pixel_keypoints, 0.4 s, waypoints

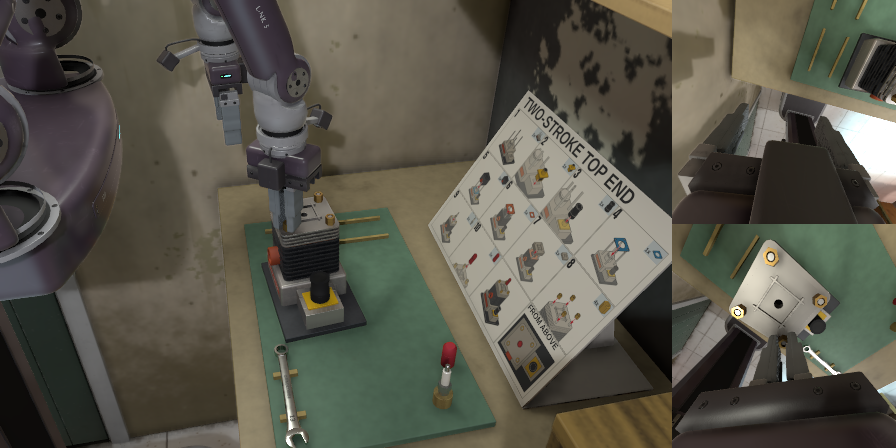R -73 -7 873, 0 82 57, 91 24 -34, 12. L -191 -176 1034, 0 81 58, 30 56 -78, 94. Base. Camera 677, 0 -81 -58

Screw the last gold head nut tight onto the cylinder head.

R447384502437485504464496498 L385252501 B500500500
